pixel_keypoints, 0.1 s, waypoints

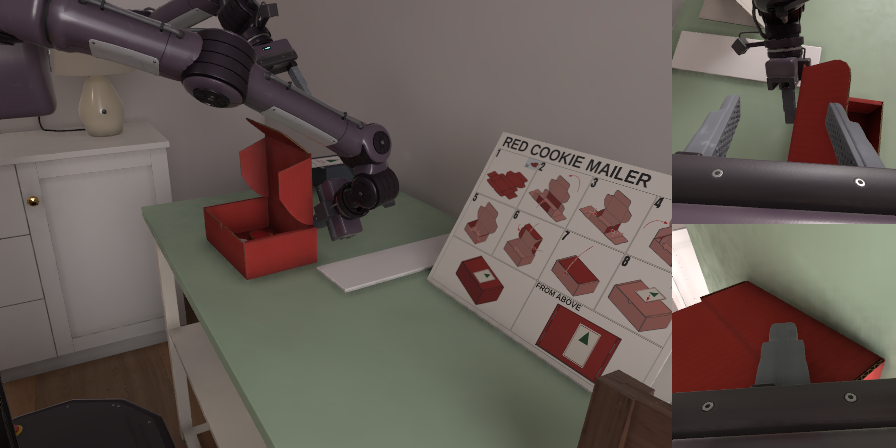R -48 2 1134, -56 32 76, 29 94 -18, 0. L -90 -238 1069, 50 86 -14, -78 37 -50, 70. Base. Camera 475, 0 -93 -37

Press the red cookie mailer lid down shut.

R509469500474490501477509500 L423240502434325501472306501 B501500500
